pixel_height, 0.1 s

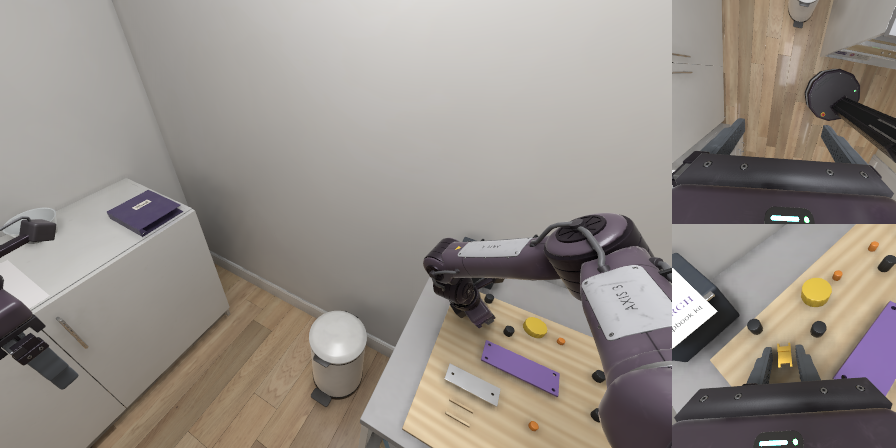R 387 709 485, 62 76 17, 26 0 -96, 33. L -384 390 203, 0 100 0, 89 0 -45, 110. Base. Camera 741, 0 64 77, 100 0 0

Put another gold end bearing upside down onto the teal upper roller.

R482314027500500500500 L035355351 B500500500
